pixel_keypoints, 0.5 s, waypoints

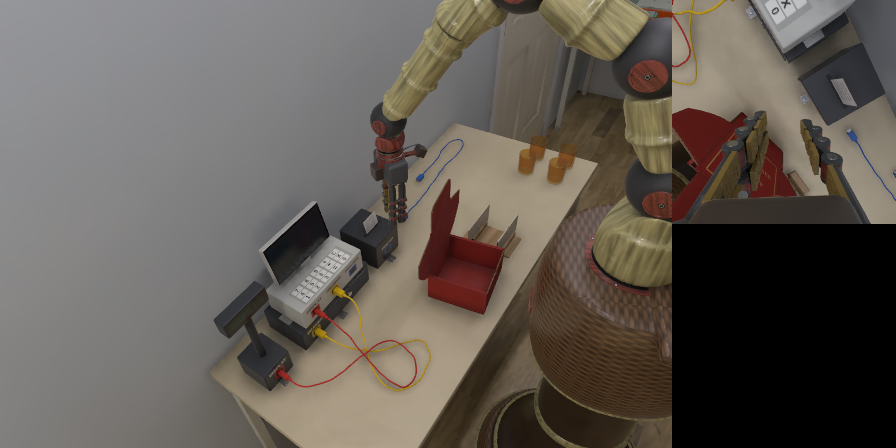R 148 -34 1283, 11 72 68, -36 -61 70, 40. Base. Camera 1954, -13 -71 -69

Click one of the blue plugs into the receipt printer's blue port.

R563420649573472646557459636 B500500500
